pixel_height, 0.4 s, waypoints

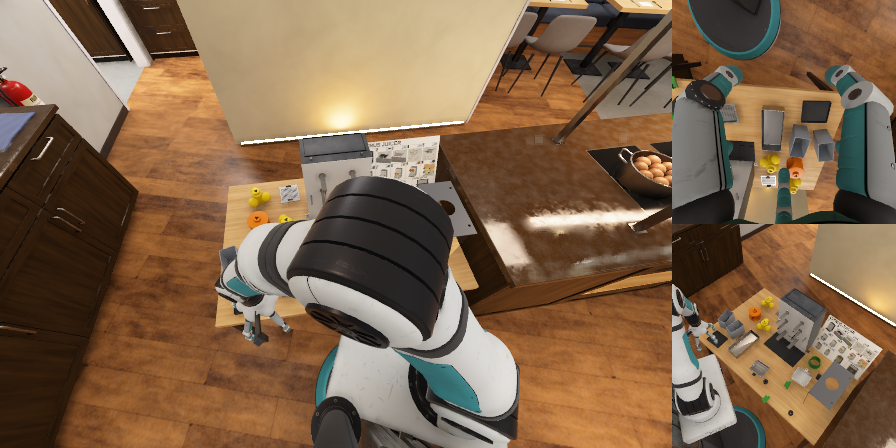R -198 749 177, 0 100 2, -76 -1 65, 148, tips 0 -82 147, 77 -25 147, 48 66 147, -48 66 147, -77 -25 147. Base. Head 16 58. Camera 1102, 0 85 53, 100 0 0

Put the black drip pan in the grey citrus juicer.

R273315261t500500500i500500500m500500500r500499500l500500500
